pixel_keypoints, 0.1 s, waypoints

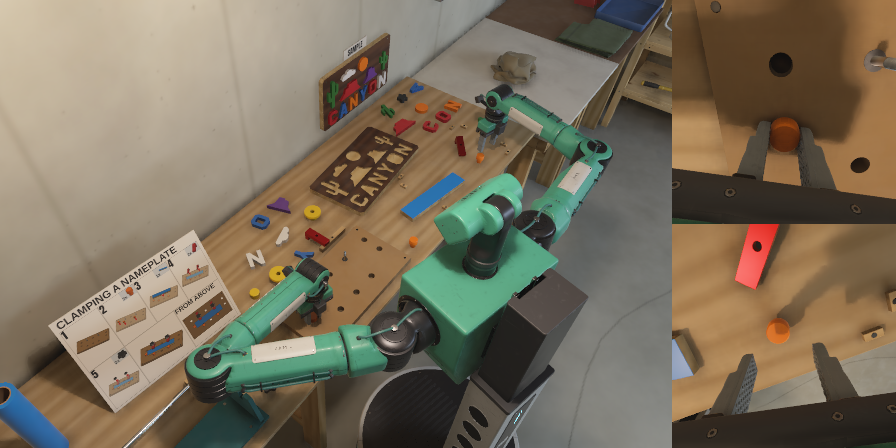R 550 -291 2001, -1 66 75, 79 -46 41, 54. L -66 268 1581, -1 65 76, 78 -46 42, 27. Base. Camera 1397, 0 -66 -75

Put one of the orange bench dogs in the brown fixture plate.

R652348511 L475602500479634496474639504
